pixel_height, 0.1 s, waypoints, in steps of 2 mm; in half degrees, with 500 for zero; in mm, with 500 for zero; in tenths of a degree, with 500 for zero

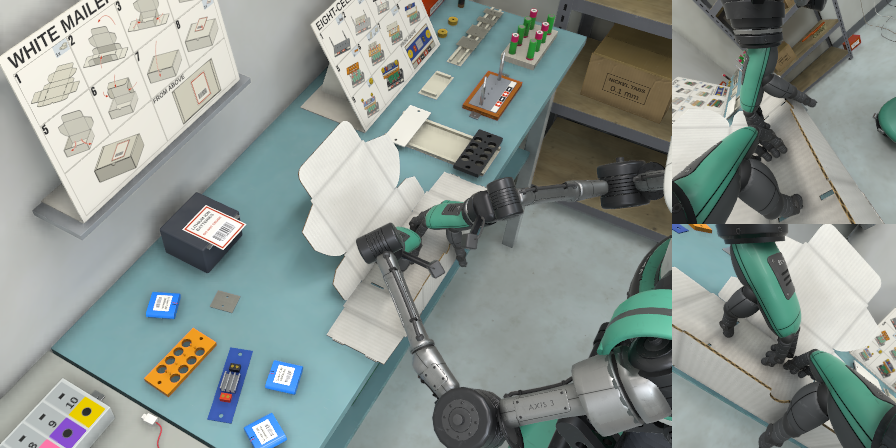R 195 1195 979, 0 100 1, -85 0 52, 95, tips 15 -8 124, 21 101 126, 4 102 125, -13 103 122, -28 102 104. L 119 1195 927, -5 100 4, -48 0 -88, 61, tips 14 -8 124, 21 -84 125, 4 -85 125, -12 -87 122, -27 -88 110. Base. Camera 2062, -1 75 66, 100 1 0

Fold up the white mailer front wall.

R438253429497500494499t500500500i500501500m500499500r500500500l500500500 L400274428499500500501t501500500i500499500m500500500r500500500l500500500 B499500500
